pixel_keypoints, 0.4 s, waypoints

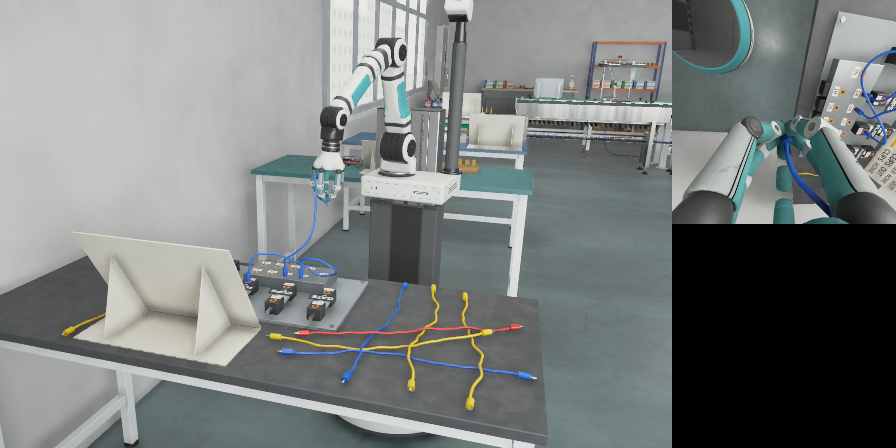R -32 -89 1840, -10 97 23, -90 2 -44, 9, tips 0 -11 145, 11 -4 146, 9 10 146, -8 11 146, -11 -3 147. Base. Camera 1499, 1 -96 -29

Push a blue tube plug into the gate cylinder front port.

R492389487492446487480443492t501522484i470510474m479473473r520473474l534511471
